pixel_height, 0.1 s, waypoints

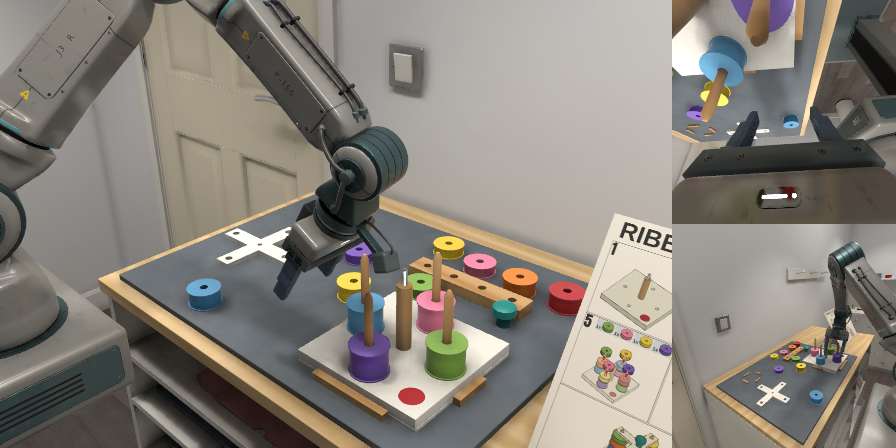R -55 459 797, -38 86 35, -68 -1 -73, 74. Base. Camera 597, -1 43 90, 100 3 0

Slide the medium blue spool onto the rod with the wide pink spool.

R276271129498480498500 B500500500
